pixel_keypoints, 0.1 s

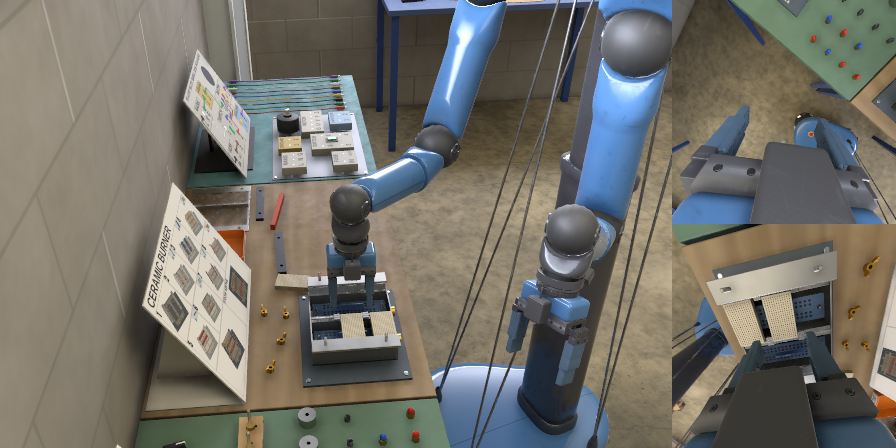R 31 151 1385, 2 84 53, -100 5 -4, 62. L 324 217 1083, -13 94 32, -54 -34 77, 94. Base. Camera 1841, -2 -83 -56

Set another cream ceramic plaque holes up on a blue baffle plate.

R511506529531575528492577529 L718598501674674500729727500 B500500500
